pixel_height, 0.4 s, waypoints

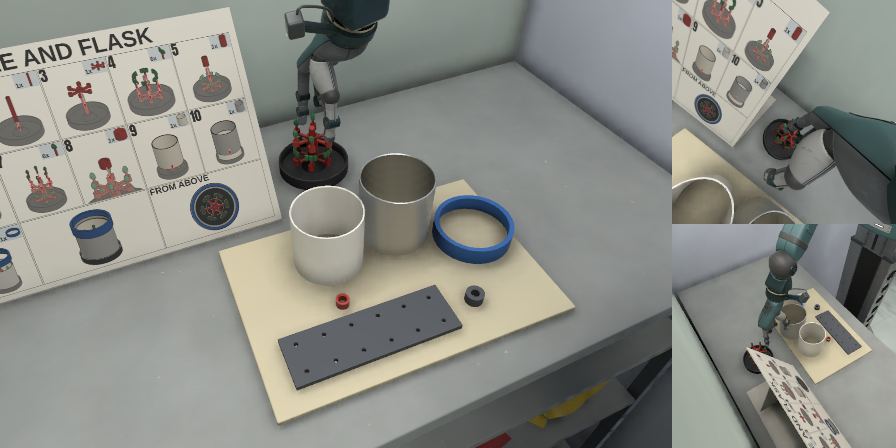R -23 430 608, 2 95 -33, -41 30 86, 38, tips 15 19 124, 21 104 125, 5 40 64. Base. Camera 573, 0 72 70, 100 1 0

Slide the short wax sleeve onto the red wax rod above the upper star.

R320125143500500500516t506482500i502490502m500498507 B500500500
